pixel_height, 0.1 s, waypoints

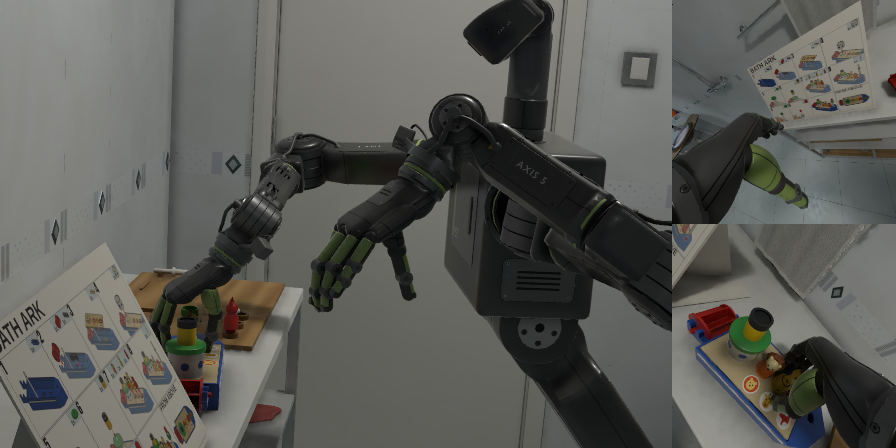R -195 556 1655, 1 100 -5, -94 -1 -33, 41, tips 12 18 124, 21 74 125, 4 75 125, -12 78 122, -28 80 109. L 54 346 1254, 1 100 0, 91 0 42, 96, tips 15 12 123, 21 -106 124, 4 -106 125, -13 -107 122, -28 -104 102. Base. Camera 613, 1 21 98, 100 -6 0

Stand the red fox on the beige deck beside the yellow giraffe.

R187345057500500500499t500500500i500501500m500500500r500500500l500500500 L363293268500500500500 B499500500
